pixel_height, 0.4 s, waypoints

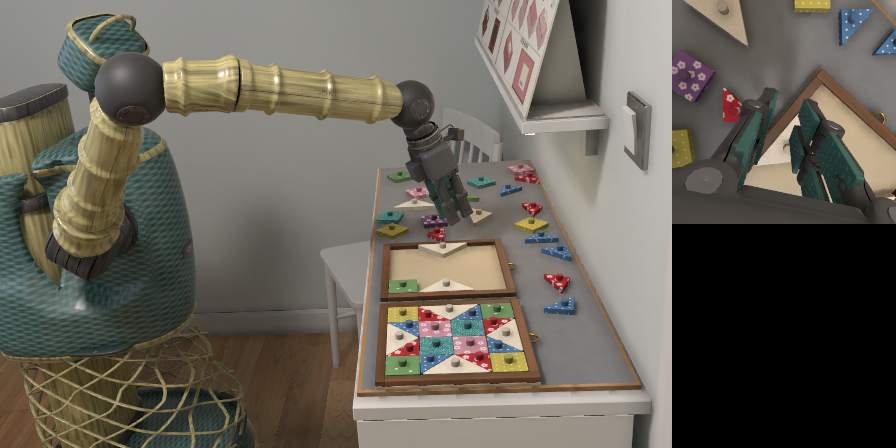R 179 541 1381, 32 94 12, 34 0 -94, 25. Base. Camera 629, -3 37 93, 100 9 0

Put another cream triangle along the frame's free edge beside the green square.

R483187075499549501500 B500500500
